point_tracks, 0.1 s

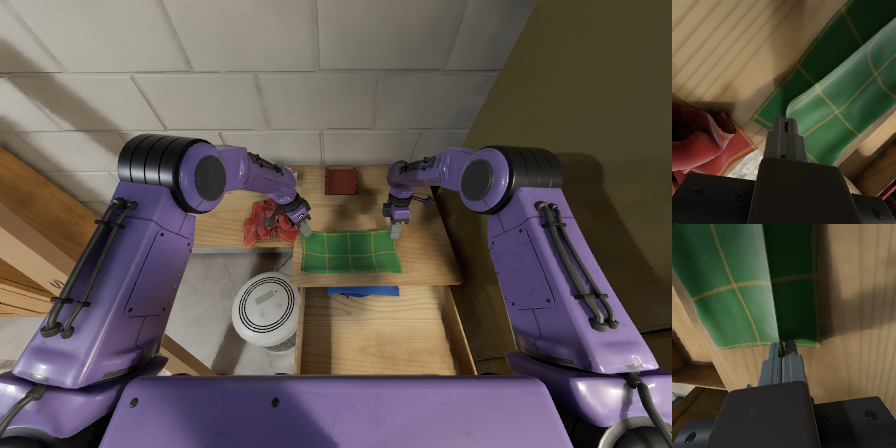R 197 32 761, 2 80 60, -1 -60 80, 5. L -99 26 759, 28 67 69, 57 46 -68, 2. Base. Head 0 54. Camera 1530, 0 -58 -81
0: (398.0, 202.3, 0.689)
1: (393.7, 234.8, 0.751)
2: (392.1, 230.1, 0.771)
10: (291.0, 205.0, 0.676)
11: (307.2, 232.2, 0.752)
12: (304.1, 229.2, 0.766)
base: (0.000, 0.000, 0.000)
head: (-0.001, 0.949)

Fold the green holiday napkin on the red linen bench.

0: (396.9, 202.8, 0.710)
1: (392.2, 234.5, 0.772)
2: (390.9, 231.0, 0.788)
10: (293.9, 204.5, 0.704)
11: (308.1, 232.5, 0.774)
12: (305.0, 230.2, 0.787)
base: (0.000, 0.000, 0.001)
head: (-0.001, 0.946)
